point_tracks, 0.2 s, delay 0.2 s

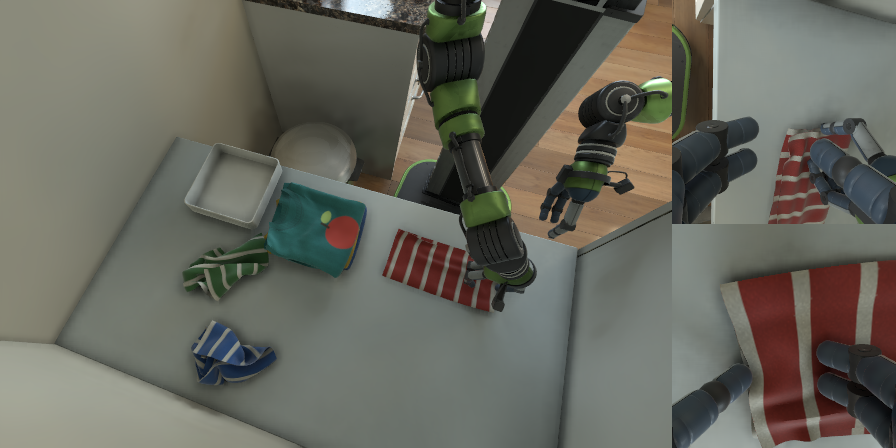R 343 135 806, 2 37 93, -94 -31 15, 41, tips 0 -29 145, 12 29 146, -12 29 146. L 450 -1 737, -8 71 70, -28 65 -70, 34, tips 0 26 145, 12 -25 147, -12 -25 147. Base. Camera 831, -5 -37 -93
0: (508.8, 269.2, 0.694)
1: (499.5, 286.9, 0.801)
2: (472.5, 277.7, 0.810)
3: (0.000, -0.029, 0.145)
4: (0.012, 0.029, 0.146)
5: (-0.012, 0.029, 0.146)
10: (584.1, 175.6, 0.653)
11: (553.5, 230.9, 0.718)
12: (549.5, 214.1, 0.755)
13: (0.000, 0.026, 0.145)
14: (0.012, -0.025, 0.147)
15: (-0.012, -0.025, 0.147)
base: (0.000, 0.000, 0.000)

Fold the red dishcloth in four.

0: (505.4, 268.9, 0.699)
1: (486.7, 283.1, 0.810)
2: (478.0, 280.1, 0.812)
3: (0.000, -0.005, 0.139)
4: (0.012, 0.009, 0.142)
5: (-0.012, 0.009, 0.142)
10: (584.0, 176.0, 0.653)
11: (553.3, 231.2, 0.718)
12: (549.4, 214.4, 0.755)
